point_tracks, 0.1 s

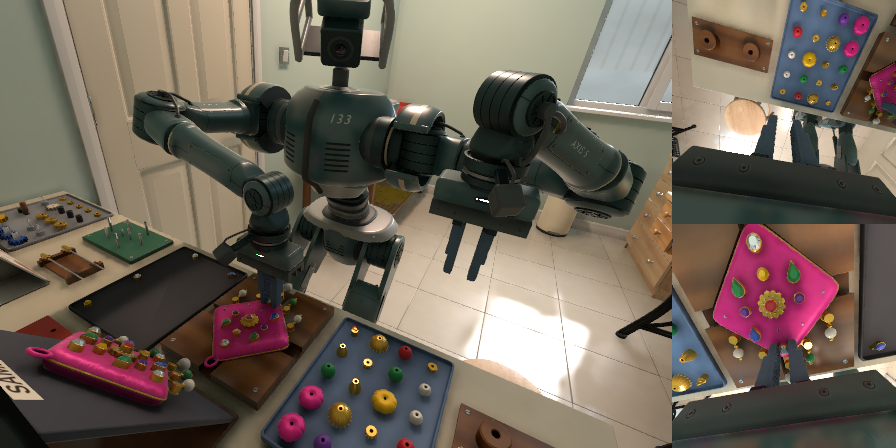R -121 137 602, -8 89 45, -87 -28 40, 13. L 169 57 438, -8 88 47, -89 -28 37, 20. Base. Camera 451, 7 -88 -46
0: (268.7, 241.4, 0.547)
1: (276.9, 300.5, 0.595)
2: (262.9, 293.9, 0.608)
10: (487.2, 182.0, 0.382)
11: (445.6, 260.6, 0.446)
12: (476.1, 270.3, 0.431)
base: (0.000, 0.000, 0.000)

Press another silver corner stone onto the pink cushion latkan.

0: (268.7, 240.1, 0.546)
1: (274.2, 298.2, 0.597)
2: (265.6, 294.2, 0.605)
10: (487.1, 181.8, 0.382)
11: (445.5, 260.5, 0.446)
12: (476.0, 270.1, 0.431)
